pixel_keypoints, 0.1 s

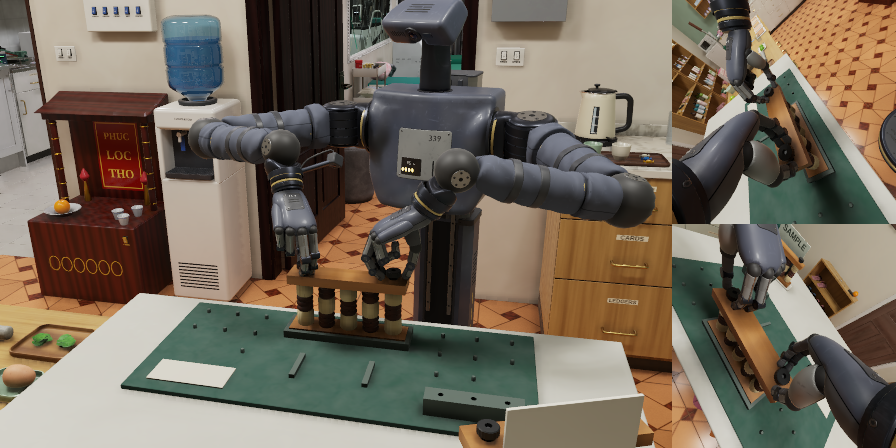R -59 74 1193, 1 93 36, 27 34 -90, 28, tips 14 25 124, 23 69 125, 6 68 125, -10 42 56, -22 42 51. L 103 86 1154, 3 94 35, 98 4 -19, 29, tips 16 -24 124, 24 -67 125, 6 -69 125, -10 -42 56, -22 -42 51. Base. Camera 630, -2 -94 -35

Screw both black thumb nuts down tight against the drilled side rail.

R465468501459552498476566501t499498499i500502500m500502500r500500500l501500500 L557478500571569509542574493t501501500i500498501m500498500r500500500l501501500 B500500500
